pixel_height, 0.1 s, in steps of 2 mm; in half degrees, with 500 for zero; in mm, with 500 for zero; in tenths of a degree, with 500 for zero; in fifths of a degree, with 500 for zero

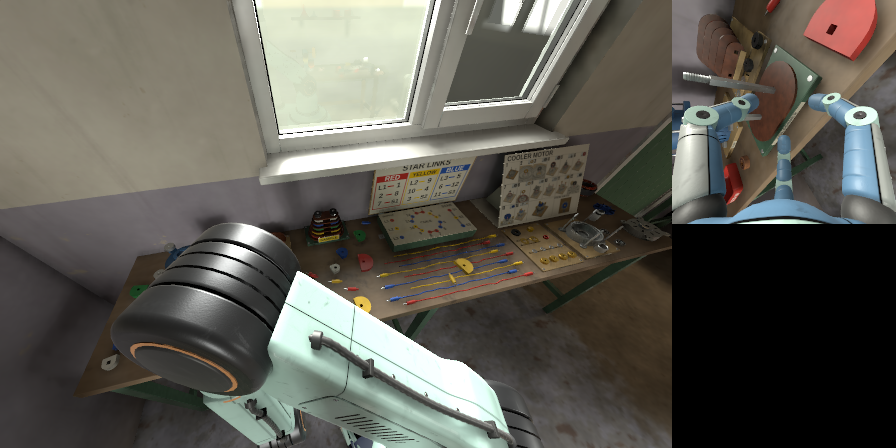R -144 665 223, -20 58 79, 10 81 -58, 64, tips 0 -41 147, 34 20 147, -34 20 147. Base. Head -26 46. Camera 1427, 0 72 70, 100 0 0

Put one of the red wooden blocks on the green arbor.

R291325383483503498505t500498500i503501500m497501500 B500500500
